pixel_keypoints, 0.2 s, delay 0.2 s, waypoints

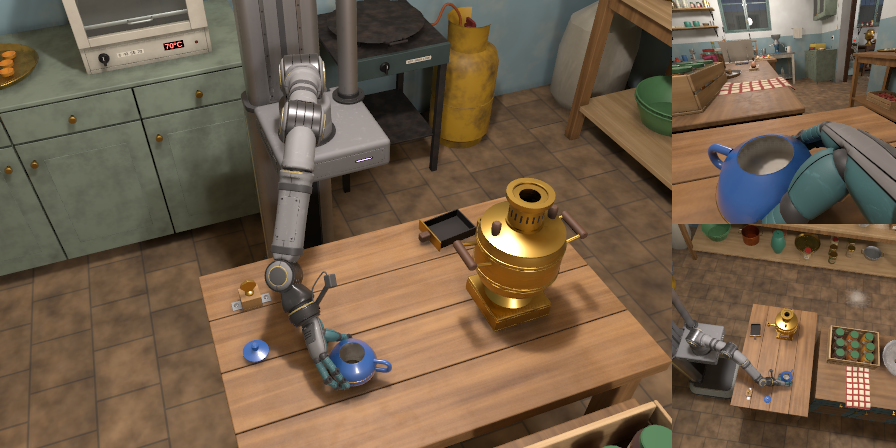R 25 275 1216, 76 57 31, -21 67 -71, 81, tips 13 -14 101, 18 88 104, 3 84 106. Base. Camera 1867, -4 -73 -68

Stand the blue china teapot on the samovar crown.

R467633469520652469511712472t500511503i499483504m500494501 B500500500
